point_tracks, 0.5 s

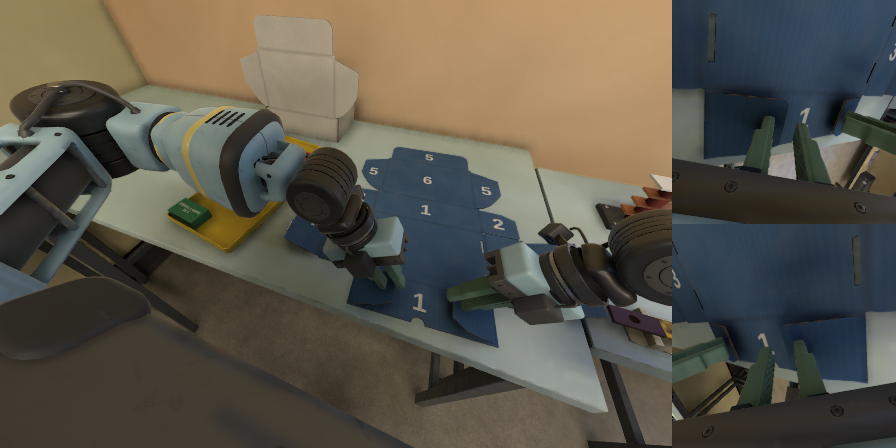R 201 119 367, -51 43 74, 80 55 24, 22. L 91 95 388, 51 67 54, 81 -16 -57, 21. Base. Head 22 49. Camera 394, 0 -65 -76
0: (553.0, 278.6, 0.278)
1: (452.3, 291.2, 0.362)
2: (470.1, 303.7, 0.372)
10: (356.3, 233.1, 0.324)
11: (401.3, 279.0, 0.376)
12: (378.0, 279.5, 0.400)
base: (0.000, 0.000, 0.000)
head: (0.382, 0.859)

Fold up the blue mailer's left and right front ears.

0: (602.3, 246.3, 0.229)
1: (477.5, 274.8, 0.318)
2: (504.0, 290.1, 0.324)
10: (358.8, 197.5, 0.275)
11: (402.3, 257.5, 0.336)
12: (370.2, 257.3, 0.361)
head: (0.380, 0.858)
